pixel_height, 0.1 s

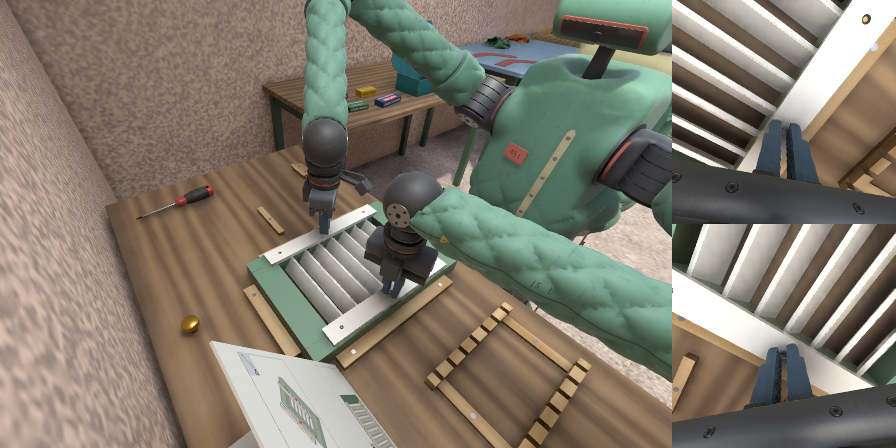R -13 474 521, 0 100 -1, -13 -1 -99, 8. L 119 474 349, 0 100 0, 84 0 -54, 8. Camera 532, 2 67 75, 100 -3 0

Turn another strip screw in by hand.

R324225059501560500492 L391288059499558501492
